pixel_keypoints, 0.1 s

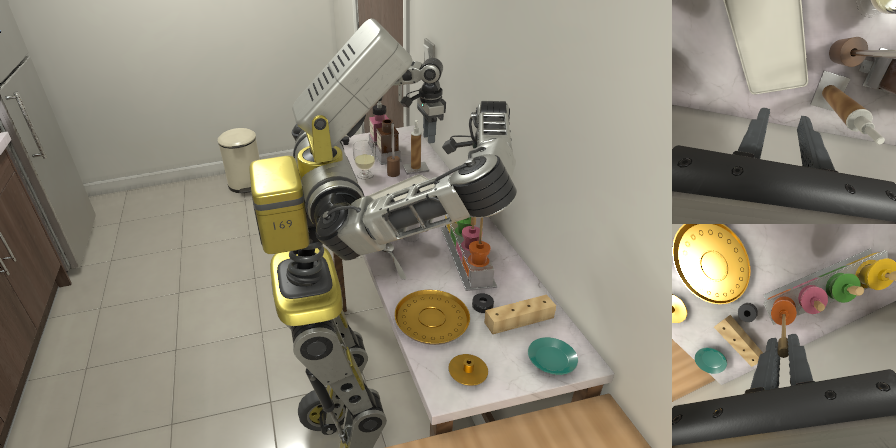R 341 -55 1216, 8 81 58, 9 -58 81, 12. L 292 -275 1653, 7 82 57, -18 -55 81, 34. Base. Camera 923, -8 -81 -58

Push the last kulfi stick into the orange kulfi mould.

R650397502647469506645463498 L593314500 B500500500
